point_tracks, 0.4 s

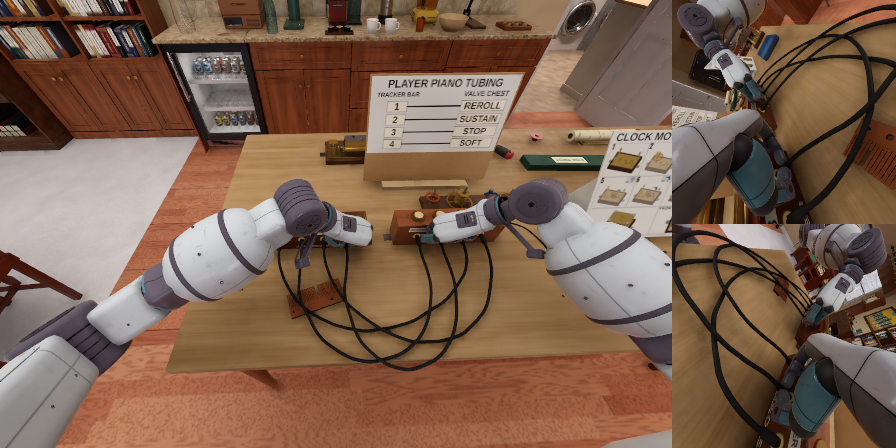R 283 41 692, 4 27 96, -100 5 3, 0, tips 28 42 135, 27 68 135, 9 55 78. L 31 51 684, -9 28 96, -100 2 -9, 0, tips 25 -42 135, 27 -68 136, 9 -55 78. Base. Head -8 50. Camera 1402, 0 -64 -77
0: (455.5, 226.8, 0.577)
1: (441.0, 237.6, 0.692)
2: (433.7, 238.0, 0.693)
3: (0.028, 0.042, 0.135)
4: (0.027, 0.068, 0.135)
5: (0.009, 0.055, 0.078)
10: (353.0, 230.7, 0.570)
11: (342.6, 241.9, 0.683)
12: (349.8, 241.7, 0.685)
13: (0.025, -0.042, 0.135)
14: (0.027, -0.068, 0.136)
15: (0.009, -0.055, 0.078)
base: (0.000, 0.000, 0.000)
head: (-0.138, 0.873)

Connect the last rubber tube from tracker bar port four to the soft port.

0: (455.0, 226.6, 0.578)
1: (440.9, 237.7, 0.693)
2: (433.2, 238.1, 0.694)
3: (0.028, 0.041, 0.135)
4: (0.027, 0.070, 0.135)
5: (0.009, 0.055, 0.079)
10: (352.9, 230.6, 0.570)
11: (342.2, 241.9, 0.683)
12: (350.2, 241.7, 0.685)
13: (0.026, -0.040, 0.135)
14: (0.028, -0.069, 0.136)
15: (0.009, -0.056, 0.078)
